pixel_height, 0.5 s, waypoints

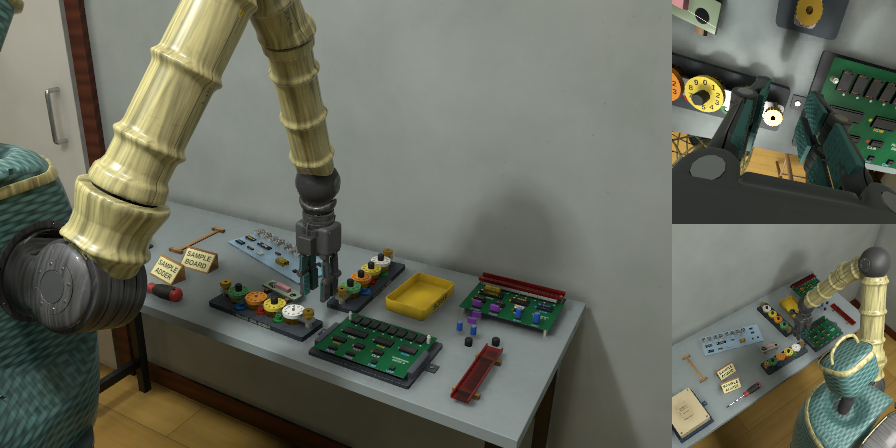R -38 620 1174, 0 100 1, 82 1 -57, 38. Base. Camera 715, 0 38 93, 100 0 0

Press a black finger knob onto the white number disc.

R412299094500500499500 B500500500
